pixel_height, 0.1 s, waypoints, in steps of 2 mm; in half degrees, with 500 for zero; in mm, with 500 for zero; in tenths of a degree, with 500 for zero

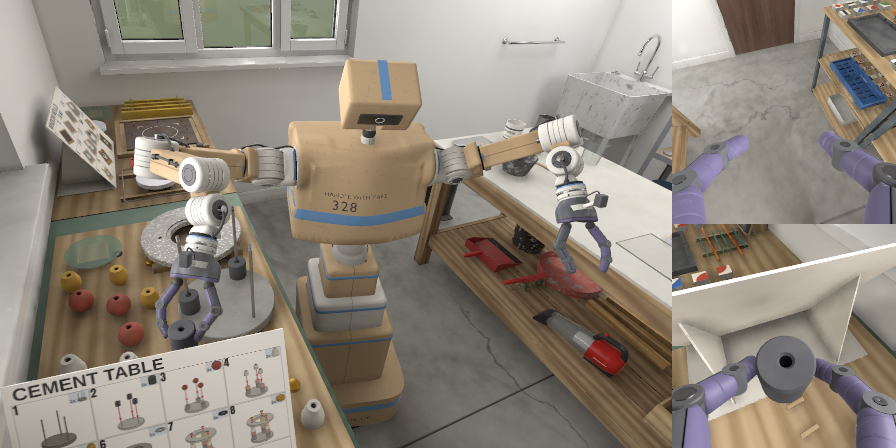R -230 618 483, -6 64 -77, -100 0 8, 41, tips 0 -28 146, 0 29 146. L 582 529 640, 12 64 -76, -99 0 -16, 60, tips 0 38 146, 0 -38 146. Base. Camera 1634, 5 59 81, 100 -8 0

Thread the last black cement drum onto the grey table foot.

R244299540501485500485t500522493i500467487 L586265553500500500501t500501500i500499500 B501500500
